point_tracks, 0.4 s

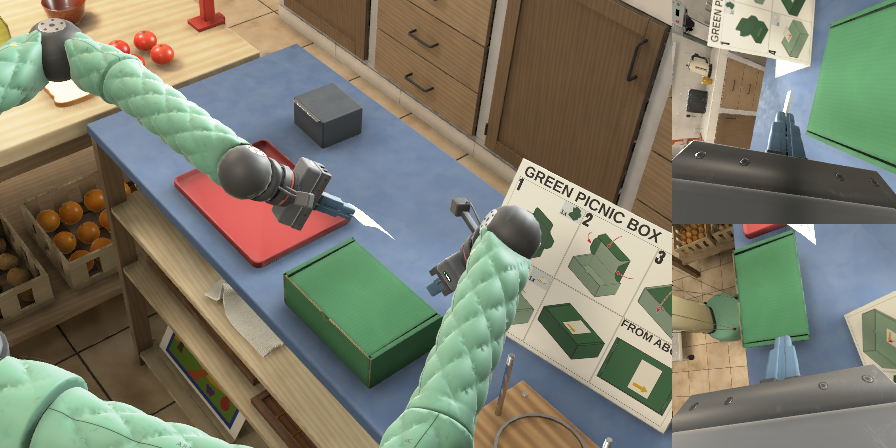R 164 103 1484, -43 42 80, 74 -35 58, 0. L 18 -23 1589, 80 29 52, -49 83 28, 0. Base. Camera 1260, 2 -73 -68
0: (475.7, 257.9, 1.388)
1: (431.0, 288.6, 1.478)
2: (439.3, 283.8, 1.490)
10: (288.3, 188.4, 1.526)
11: (342.2, 214.6, 1.592)
12: (347.8, 205.1, 1.586)
base: (0.000, 0.000, 0.000)

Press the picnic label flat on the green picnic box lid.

0: (475.4, 257.8, 1.387)
1: (430.9, 288.6, 1.478)
2: (439.1, 283.8, 1.489)
10: (297.7, 227.0, 1.474)
11: (353.0, 252.5, 1.539)
12: (358.9, 242.8, 1.534)
